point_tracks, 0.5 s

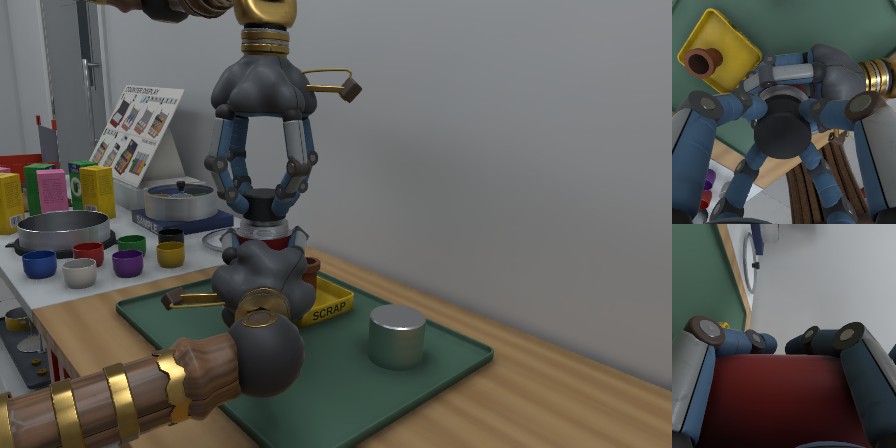R -107 50 762, -13 -27 95, 71 -69 -10, 24, tips 0 -23 171, 16 -1 169, -2 20 170, -16 1 171. L -96 -36 677, -4 97 25, 67 21 -71, 52, tips 0 35 179, 37 0 179, 0 -37 179, -35 0 179. Camera 370, 4 -96 -27
0: (263.4, 287.3, 0.647)
1: (253.9, 265.8, 0.764)
2: (274.2, 245.9, 0.760)
3: (0.000, -0.023, 0.171)
4: (0.016, -0.001, 0.169)
5: (-0.002, 0.020, 0.170)
6: (-0.016, 0.001, 0.171)
10: (264.0, 104.1, 0.647)
11: (279.3, 201.1, 0.651)
12: (248.6, 191.5, 0.703)
13: (0.000, 0.035, 0.179)
14: (0.037, 0.000, 0.179)
15: (0.000, -0.037, 0.179)
16: (-0.035, 0.000, 0.179)

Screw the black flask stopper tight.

0: (264.0, 287.2, 0.648)
1: (257.7, 262.4, 0.764)
2: (270.9, 249.5, 0.761)
3: (-0.003, -0.007, 0.162)
4: (-0.004, 0.017, 0.157)
5: (0.018, 0.004, 0.162)
6: (0.000, -0.018, 0.162)
10: (264.9, 106.2, 0.649)
11: (294.4, 201.5, 0.666)
12: (233.7, 194.3, 0.691)
13: (0.000, 0.045, 0.179)
14: (0.047, 0.000, 0.179)
15: (0.000, -0.046, 0.179)
16: (-0.045, 0.000, 0.179)
